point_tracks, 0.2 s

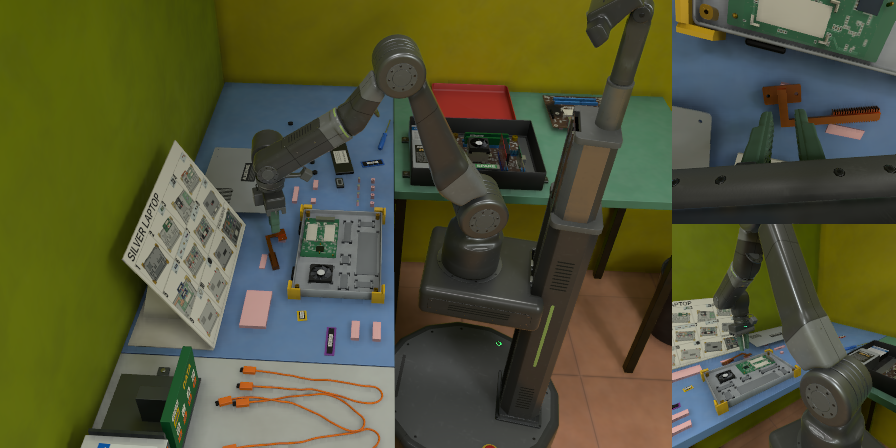R -155 1 1702, 0 76 65, 26 62 -74, 21. Base. Camera 1151, 0 -76 -65
0: (270.1, 184.9, 1.624)
1: (271.7, 218.2, 1.717)
2: (274.8, 228.3, 1.687)
base: (0.000, 0.000, 0.000)

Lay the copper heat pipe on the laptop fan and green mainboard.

0: (269.3, 188.6, 1.629)
1: (272.3, 221.1, 1.723)
2: (275.4, 231.3, 1.693)
